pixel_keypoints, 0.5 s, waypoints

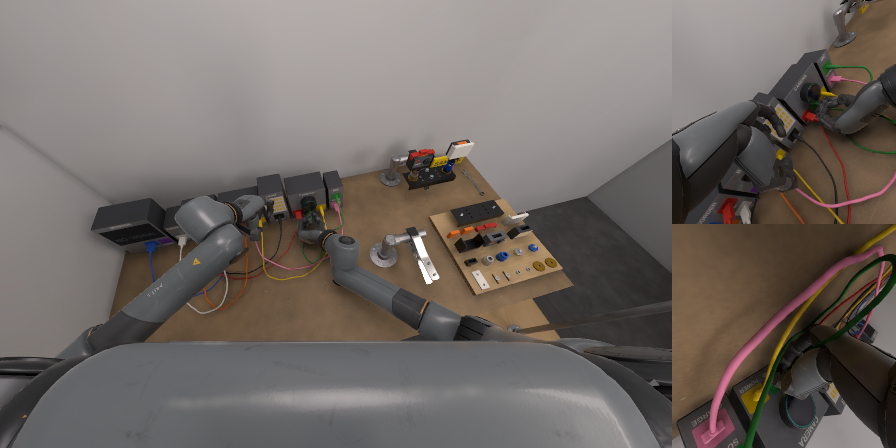R -86 -24 763, -15 -77 62, -86 41 31, 0, tips 21 37 123, 24 51 120, 6 45 117, -12 33 67. L -206 -1 638, 3 49 87, -20 86 -47, 18, tips 18 -22 108, 26 -70 109, 6 -44 74, -13 -40 66. Base. Head 0 58. Camera 1484, 0 -53 -85

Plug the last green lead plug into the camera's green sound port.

R476525513476480512472484512t497517494i499490495m500503502r500500500 L412460505426504507429491501t500501500i500500500m500500500r500500500 B500500500
